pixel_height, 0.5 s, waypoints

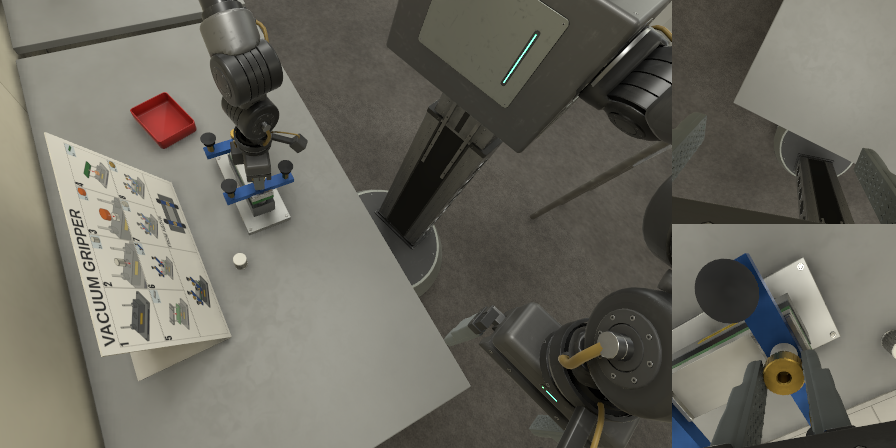R -84 692 441, 0 100 0, 21 0 -98, 27. L 226 406 24, 0 100 0, -68 0 73, 110. Base. Camera 840, 11 89 44, 99 -12 0

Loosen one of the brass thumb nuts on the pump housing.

R257177148500486500515 L497379434 B500500500
